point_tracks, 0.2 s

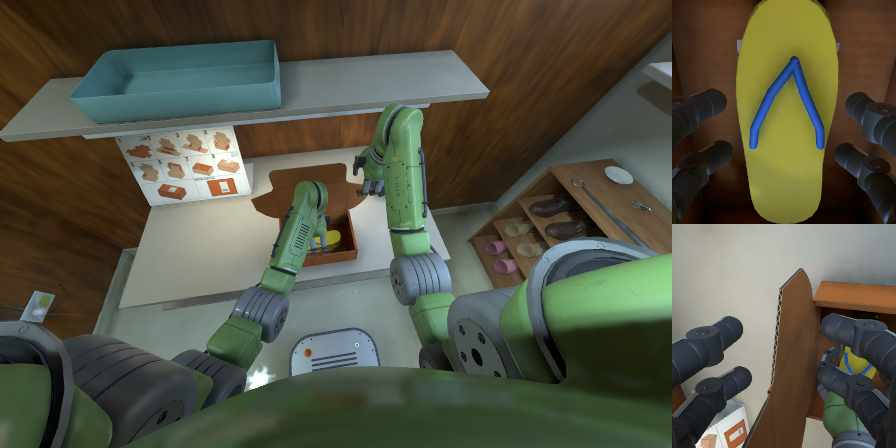R 83 -132 690, -17 24 95, 14 96 -22, 46, tips 18 -32 146, 18 30 146, -18 31 146, -18 -30 146. L -67 55 819, 0 51 86, -15 -85 51, 72, tips 19 45 146, 18 -43 147, -18 -42 146, -18 43 146. Base. Camera 778, 0 -51 -86
0: (375.6, 160.3, 0.576)
1: (360.3, 170.4, 0.697)
2: (364.0, 190.3, 0.683)
3: (0.018, -0.032, 0.146)
4: (0.018, 0.030, 0.146)
5: (-0.018, 0.031, 0.146)
6: (-0.018, -0.030, 0.146)
10: (314.0, 220.9, 0.716)
11: (315.3, 227.2, 0.843)
12: (318.2, 249.3, 0.796)
13: (0.019, 0.045, 0.146)
14: (0.018, -0.043, 0.147)
15: (-0.018, -0.042, 0.146)
16: (-0.018, 0.043, 0.146)
base: (0.000, 0.000, 0.000)

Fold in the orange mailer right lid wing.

0: (376.2, 160.4, 0.575)
1: (360.4, 169.3, 0.697)
2: (364.4, 191.2, 0.682)
3: (0.018, -0.035, 0.146)
4: (0.018, 0.034, 0.146)
5: (-0.018, 0.034, 0.146)
6: (-0.018, -0.034, 0.146)
10: (312.9, 214.8, 0.686)
11: (314.4, 222.2, 0.813)
12: (317.3, 245.2, 0.765)
13: (0.019, 0.044, 0.146)
14: (0.018, -0.044, 0.147)
15: (-0.018, -0.044, 0.146)
16: (-0.018, 0.044, 0.146)
